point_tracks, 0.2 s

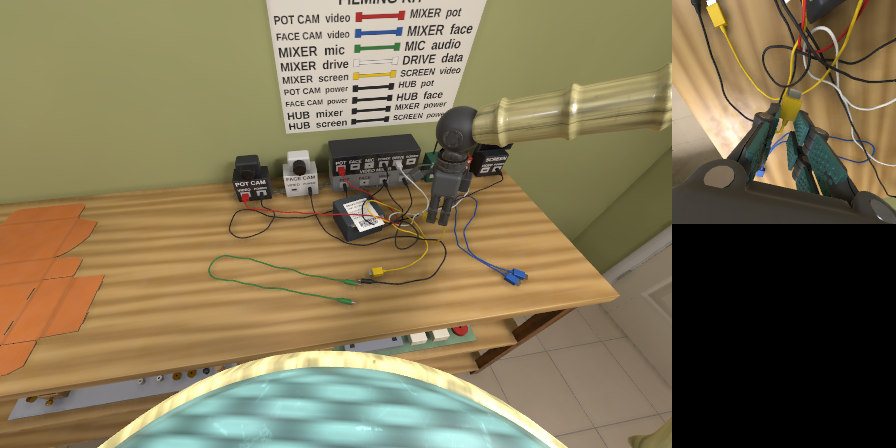R 265 -25 700, 9 70 71, 40 -68 62, 20. Base. Head 3 48. Camera 636, 0 -67 -75
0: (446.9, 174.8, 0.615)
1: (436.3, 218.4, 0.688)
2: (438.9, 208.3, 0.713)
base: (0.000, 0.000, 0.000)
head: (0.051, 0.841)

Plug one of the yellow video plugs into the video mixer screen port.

0: (445.5, 154.5, 0.636)
1: (434.8, 196.7, 0.715)
2: (438.2, 192.7, 0.725)
base: (0.000, 0.000, -0.001)
